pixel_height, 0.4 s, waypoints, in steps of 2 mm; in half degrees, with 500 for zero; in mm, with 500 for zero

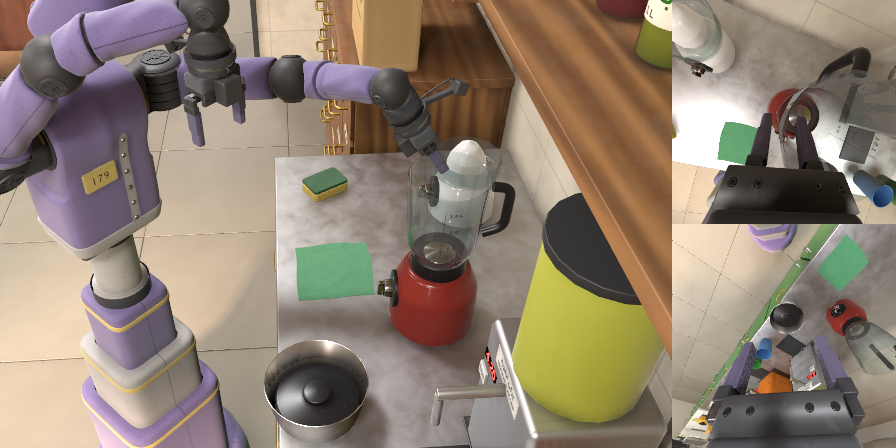R -167 561 851, 0 100 0, 65 0 76, 68. L 181 723 989, 52 85 7, 25 -7 -97, 26. Camera 1921, 0 66 75, 100 0 0

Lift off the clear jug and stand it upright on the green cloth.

R218125680 L437164594500500500500
